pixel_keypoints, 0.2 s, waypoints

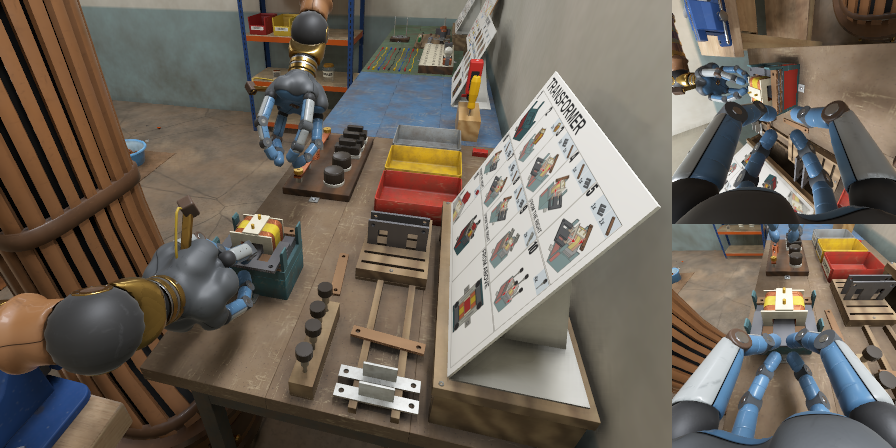R -166 70 653, 22 -11 97, 61 79 -5, 21, tips 0 -20 178, 19 -1 178, -1 21 179, -21 2 179. L -103 -140 817, -17 97 -15, -56 3 83, 35, tips 0 27 179, 28 0 179, 0 -28 179, -27 0 179. Base. Camera 542, 0 -82 -58

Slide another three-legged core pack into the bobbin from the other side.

R358583501391539501408572501t500500500i501501501m501499500r500499500 L460317500442401503456394497t500500499i500500500m500500500r500500500 B500500500
